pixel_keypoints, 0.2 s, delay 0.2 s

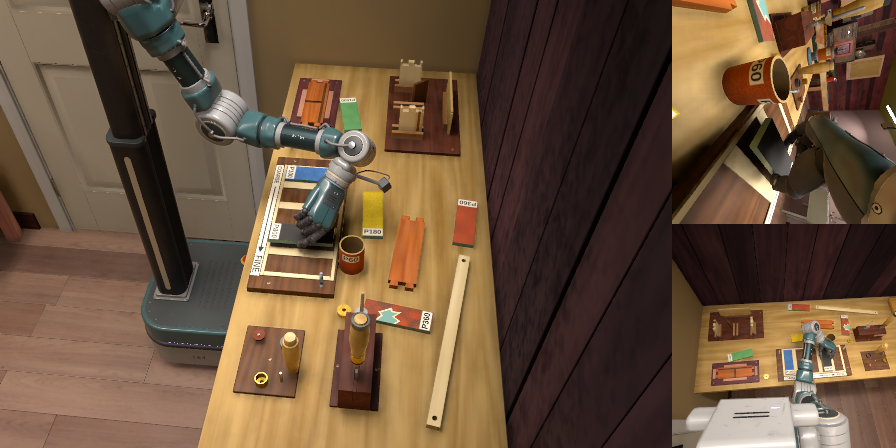R -72 19 1400, -61 48 63, -10 74 -66, 27, tips 13 18 124, 15 75 125, 6 45 63, -10 43 56, -22 42 51. Base. Camera 1094, 0 -68 -74

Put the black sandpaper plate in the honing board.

R499473502468505499466521506t501520496i502480496m500500500r500500500l500500500
